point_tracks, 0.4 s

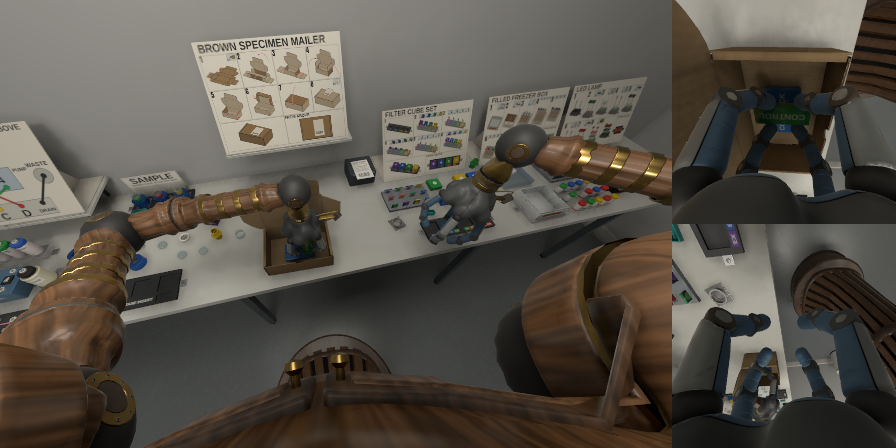R 303 19 659, -22 61 76, -59 54 -61, 60, tips 0 -40 179, 39 0 179, 0 40 179, -40 0 179. L -105 66 789, -1 51 86, 83 49 -28, 44, tips 0 33 177, 31 2 176, -2 -31 177, -31 -2 177. Base. Head -8 56. Camera 765, 0 -56 -83
0: (465.0, 201.6, 0.568)
1: (442.1, 222.3, 0.683)
2: (433.8, 237.5, 0.634)
3: (0.000, -0.040, 0.179)
4: (0.039, 0.000, 0.179)
5: (0.000, 0.040, 0.179)
6: (-0.040, 0.000, 0.179)
10: (301.3, 224.4, 0.686)
11: (312.6, 246.4, 0.780)
12: (298.2, 237.1, 0.798)
13: (0.000, 0.033, 0.177)
14: (0.031, 0.002, 0.176)
15: (-0.002, -0.031, 0.177)
16: (-0.031, -0.002, 0.177)
base: (0.000, 0.000, 0.000)
head: (-0.138, 0.969)

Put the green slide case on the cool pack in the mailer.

0: (465.1, 201.6, 0.568)
1: (442.2, 222.4, 0.683)
2: (433.9, 237.5, 0.635)
6: (-0.039, 0.000, 0.179)
10: (302.4, 229.7, 0.720)
11: (311.6, 249.0, 0.816)
12: (301.0, 242.0, 0.830)
13: (0.000, 0.032, 0.176)
14: (0.029, 0.000, 0.176)
15: (0.000, -0.028, 0.176)
16: (-0.028, 0.000, 0.176)
